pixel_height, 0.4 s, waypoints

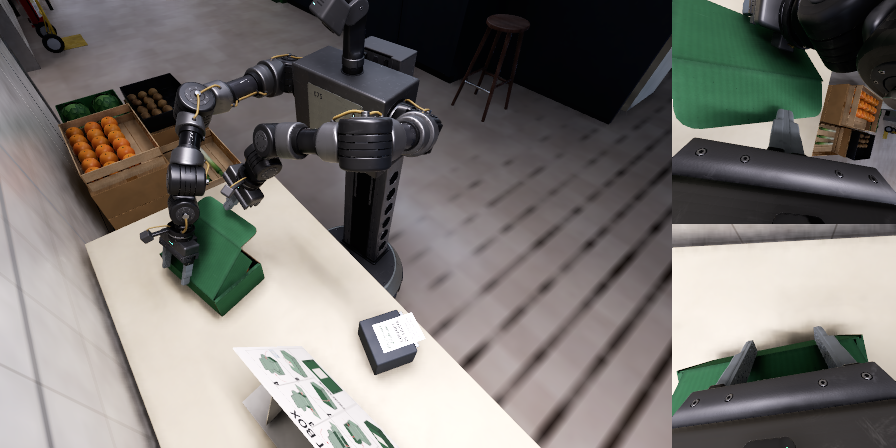R -449 835 546, -29 89 -36, -78 0 63, 80. L -296 699 679, -59 80 6, -56 -46 69, 0. Base. Camera 921, 0 75 66, 100 -1 0

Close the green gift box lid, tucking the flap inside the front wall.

R175271084499500501500 L231214182500500500501 B500500500
